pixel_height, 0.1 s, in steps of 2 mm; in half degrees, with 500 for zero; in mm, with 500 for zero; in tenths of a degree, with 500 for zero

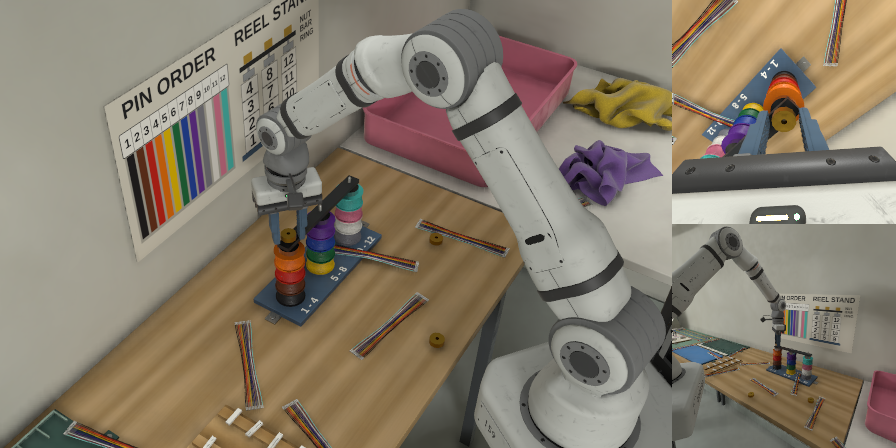R -72 944 1038, 0 100 0, -95 0 -30, 34. Base. Camera 1896, 1 66 75, 100 -1 0

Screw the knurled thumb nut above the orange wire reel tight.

R287232476500500500485 B500500500
